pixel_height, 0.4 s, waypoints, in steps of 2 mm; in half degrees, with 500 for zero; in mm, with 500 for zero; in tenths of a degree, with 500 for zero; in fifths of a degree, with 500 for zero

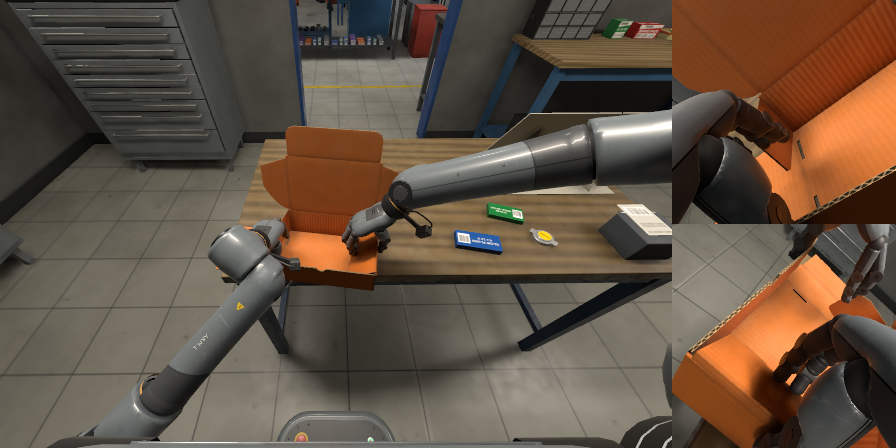R 78 525 379, 8 100 1, -100 8 3, 47, tips 17 14 124, 26 77 125, 6 77 124, -15 72 121. L -142 519 366, -3 99 13, -6 13 -99, 89, tips 17 4 123, 28 -98 126, 6 -106 125, -18 -103 121. Base. Head 0 49. Camera 1391, 0 75 66, 100 0 0

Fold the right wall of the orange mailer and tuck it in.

R366251424498511496486t501507499i500496500m500499500r500500500 L278251436500500500507t500516495i502484494m500492497r499490497 B500500500
